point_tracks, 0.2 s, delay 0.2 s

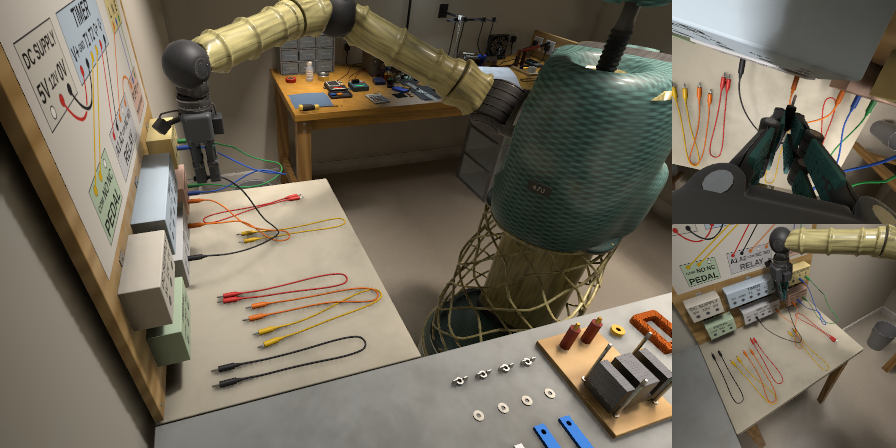R -285 -114 877, -3 79 61, -28 -59 76, 10. Base. Camera 676, 3 -80 -61
0: (196.8, 120.3, 0.805)
1: (207.1, 175.0, 0.866)
2: (206.6, 168.4, 0.889)
base: (0.000, 0.000, 0.000)

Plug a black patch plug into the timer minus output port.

0: (197.3, 120.3, 0.805)
1: (207.3, 173.9, 0.870)
2: (207.0, 169.5, 0.885)
